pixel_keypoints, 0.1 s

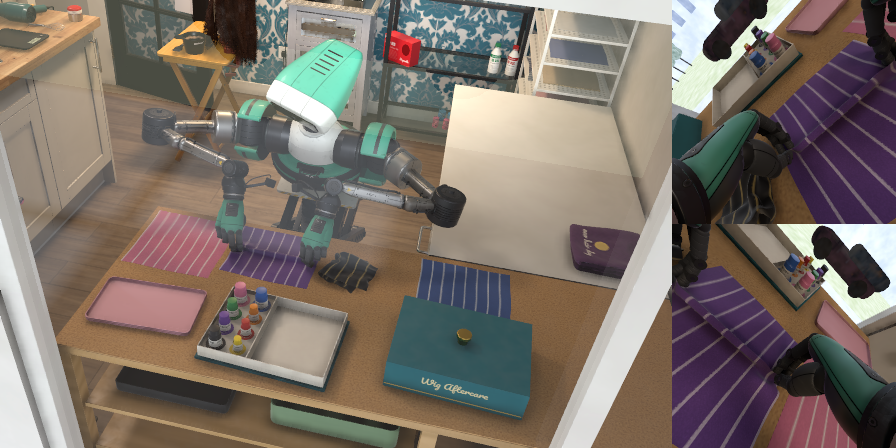R -283 63 1873, -6 78 62, -4 62 -78, 0, tips 16 41 125, 24 53 126, 6 51 126, -10 40 60, -21 40 54. L -73 101 1843, -6 77 63, 38 -57 73, 0, tips 16 -41 122, 24 -54 125, 6 -54 124, -10 -43 56, -22 -41 51. Base. Camera 1993, 7 -80 -59

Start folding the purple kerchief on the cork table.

R400476496402523495401529495t501521491i497490496m499490494r500501498l500501498 L475497496475544495472550495t501486495i499507498m500506497r500500500l501501501 B500500500
